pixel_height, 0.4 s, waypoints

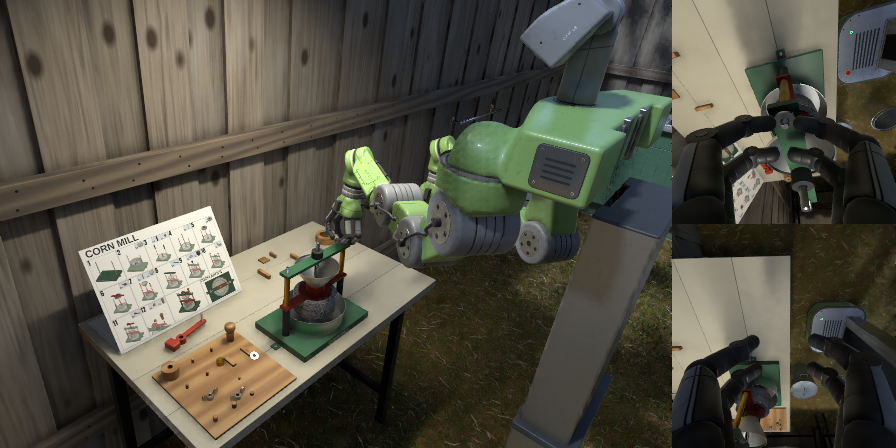R 341 681 1345, -9 99 -11, 76 0 -65, 53, tips 18 -35 146, 18 35 146, -18 35 146, -18 -35 146. L 59 693 1226, -17 98 -13, 56 -1 -83, 16, tips 18 16 132, 18 -16 130, -18 -12 129, -18 12 129. Base. Camera 932, 3 46 89, 100 -7 0

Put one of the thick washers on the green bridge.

R424225251500500500501t500499500i500501500m500500500r500500500 L337243231500500500485t500497498i498504498m500500500r500500500 B500500500
